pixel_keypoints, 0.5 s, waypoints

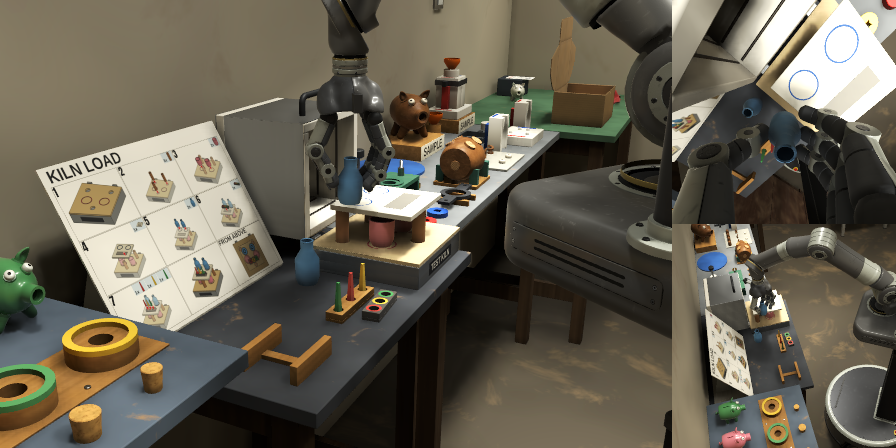R 24 -86 1304, 1 95 32, 98 -7 19, 38, tips 0 -31 176, 30 27 178, 0 30 179, -30 27 178. Base. Camera 534, 0 -95 -32

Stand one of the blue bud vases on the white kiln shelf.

R521313545510412544532409544t500503499i500500500m500495499r500501500 B500500500
